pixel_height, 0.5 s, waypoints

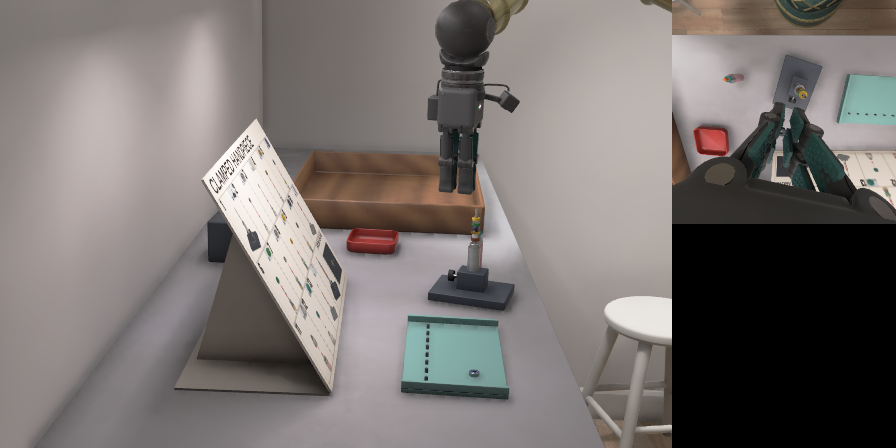R 194 315 1339, 1 100 1, -35 1 -94, 10. Camera 497, 0 28 96, 100 -2 0

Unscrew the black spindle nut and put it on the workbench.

R432181175500624502496
